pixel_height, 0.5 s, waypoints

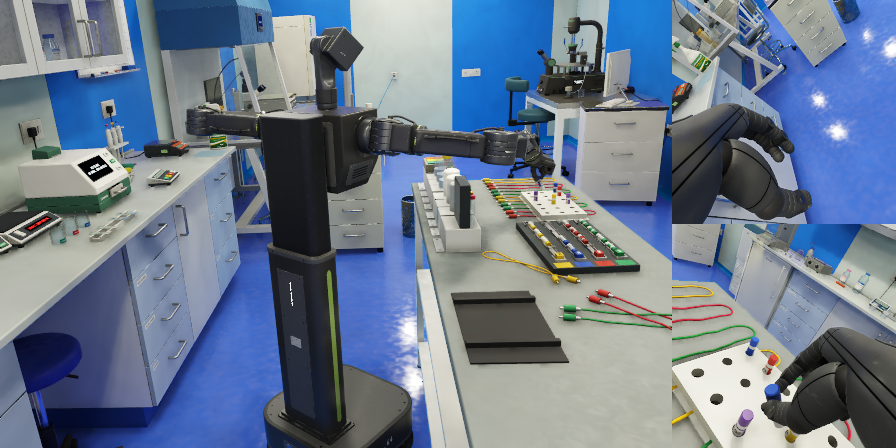R 660 507 1870, 6 94 34, 92 -18 34, 3, tips 13 28 104, 13 50 105, 6 37 54, -8 35 48, -18 35 44. L -285 480 2263, -1 100 0, 10 0 -99, 36, tips 13 -15 105, 20 -64 105, 6 -64 105, -8 -34 55, -18 -33 50. Base. Camera 614, -2 32 95, 100 6 0

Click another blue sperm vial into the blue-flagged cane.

R544184101546528529497t500506498i501494498m500500500r500500500l500500500 L273161135500500500500t500500500m500499500r500500500l500500500 B500500500
